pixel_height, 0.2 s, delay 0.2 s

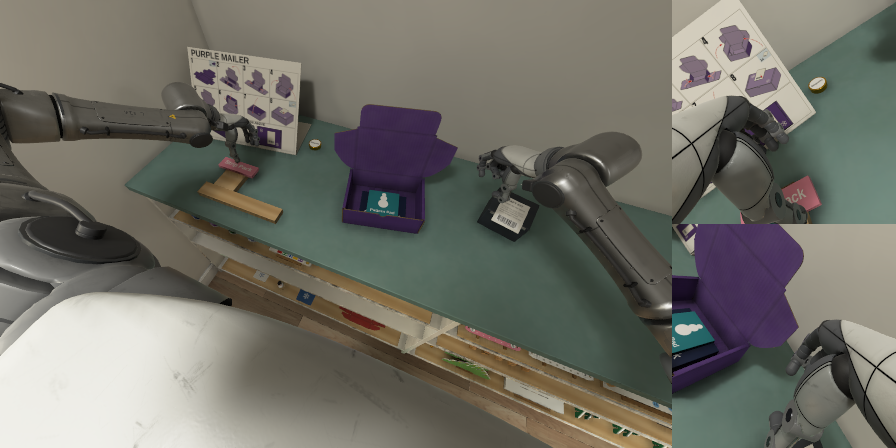R 377 496 429, -2 100 9, -25 -9 96, 29, tips 15 19 123, 16 83 124, 7 47 80, -11 43 71. L -284 569 639, 7 99 -7, -38 -4 -93, 74, tips 11 -6 134, 25 -96 135, 7 -96 135, -11 -97 131. Base. Head 24 57. Camera 699, 0 84 54, 100 0 0

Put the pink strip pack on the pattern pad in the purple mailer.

R486184203500500500501t500500500i500500500m500499499r500500500 L235153089500502501501t500500500i501500500m500499500r500500500 B500500500
